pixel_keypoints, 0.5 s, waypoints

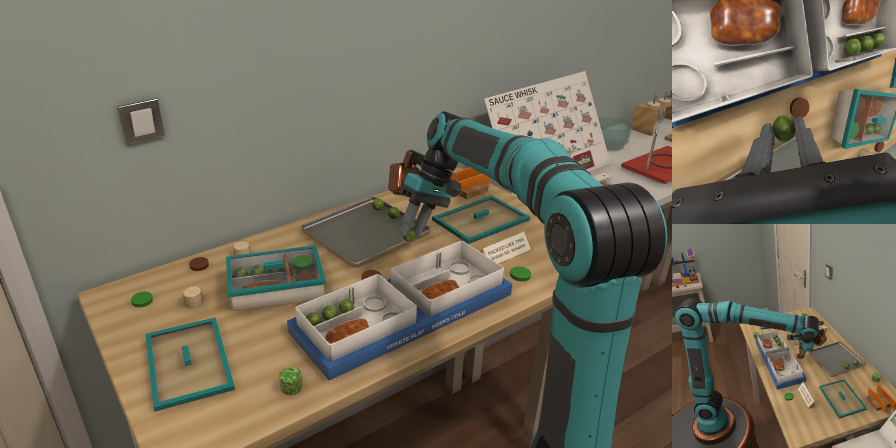R 164 15 1339, -35 90 26, -78 -12 -61, 26. Base. Camera 812, -4 -86 -51

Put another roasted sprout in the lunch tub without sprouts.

R594466446578545446566543448 B500500500
